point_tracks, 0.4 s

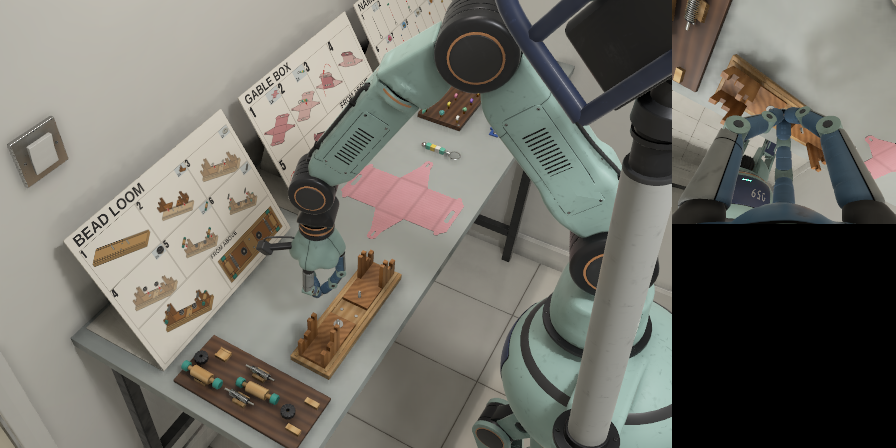R -31 114 1250, 1 71 71, 40 -65 65, 3, tips 0 -9 147, 9 4 147, -8 4 148. Base. Camera 1070, 0 -71 -71
0: (316.3, 240.1, 1.166)
1: (315.4, 290.3, 1.243)
2: (320.6, 281.4, 1.258)
3: (0.000, -0.009, 0.147)
4: (0.009, 0.004, 0.147)
5: (-0.008, 0.004, 0.148)
base: (0.000, 0.000, 0.000)

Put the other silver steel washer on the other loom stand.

0: (356.2, 231.1, 1.212)
1: (353.3, 279.4, 1.291)
2: (358.6, 272.4, 1.303)
3: (0.000, -0.006, 0.145)
4: (0.003, 0.001, 0.144)
5: (-0.001, 0.001, 0.144)
